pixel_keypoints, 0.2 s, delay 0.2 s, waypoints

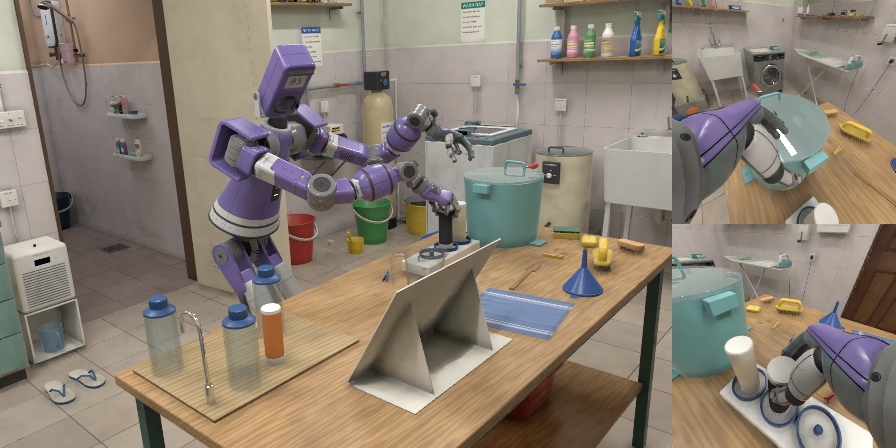R 378 -38 2099, 26 70 67, 90 8 -44, 40, tips 14 18 124, 23 73 125, 6 74 125, -10 43 56. L 461 -242 2217, 34 91 -24, -85 19 -49, 64, tips 15 -7 125, 24 -86 126, 6 -86 126, -10 -40 66. Base. Camera 742, -5 -96 -28

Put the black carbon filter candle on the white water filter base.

R603445501601482500614483503t502515497i499494499m500492498r500499500 L612357500615402499634397501t500501500i500499500m500500500r500500500 B500500500
